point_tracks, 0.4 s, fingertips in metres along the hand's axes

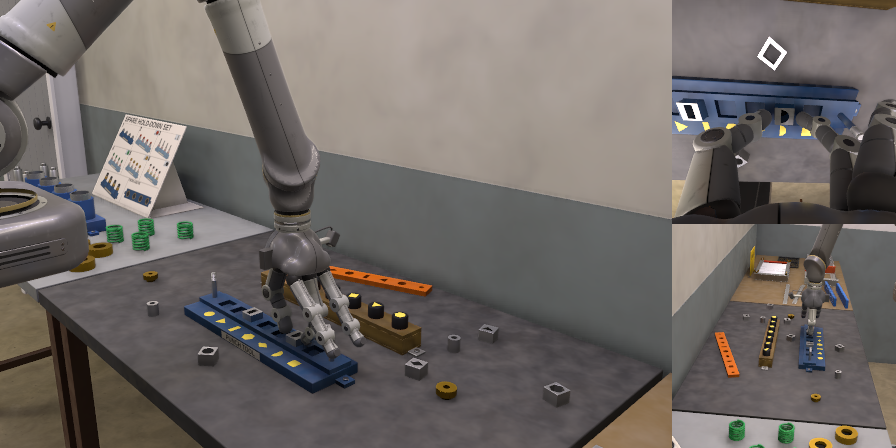R -67 175 1081, 1 96 27, 68 19 -71, 33, tips 0 -29 175, 30 120 161, 0 27 178, -30 125 157. Camera 1382, 0 -96 -29
0: (292.9, 259.0, 1.048)
1: (285.5, 321.2, 1.100)
2: (305.4, 330.7, 1.062)
3 thumb: (0.000, -0.029, 0.175)
4 index: (0.030, 0.120, 0.161)
5 middle: (0.000, 0.027, 0.178)
6 ring: (-0.030, 0.125, 0.157)

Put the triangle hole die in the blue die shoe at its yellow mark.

0: (304.4, 223.1, 1.036)
1: (295.2, 287.8, 1.089)
2: (319.9, 296.6, 1.047)
3 thumb: (0.000, -0.033, 0.176)
4 index: (0.030, 0.123, 0.158)
5 middle: (0.000, 0.031, 0.178)
6 ring: (-0.030, 0.124, 0.157)
